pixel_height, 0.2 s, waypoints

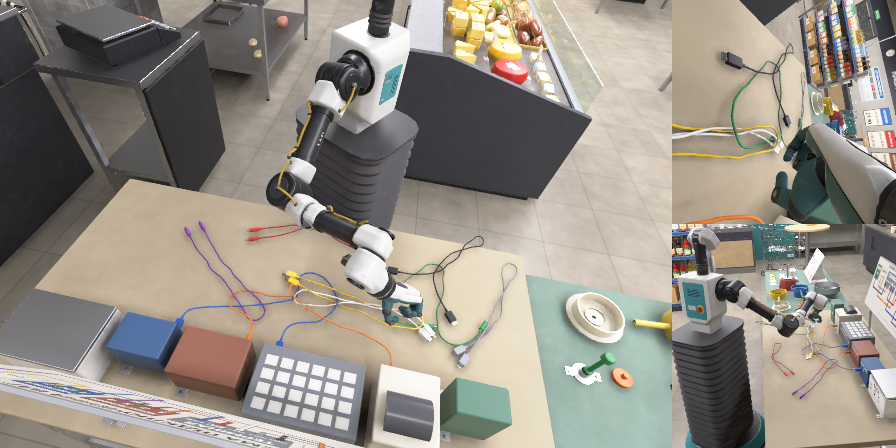R 221 831 412, 18 88 -44, 86 7 50, 7, tips 17 31 107, 18 62 107, 6 43 74, -10 40 66, -22 39 59. Base. Camera 910, 5 75 66, 100 -7 0

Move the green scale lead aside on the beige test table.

R401316074504483496501t500501500i500500500m500500500r500500500l500500500 B500500500
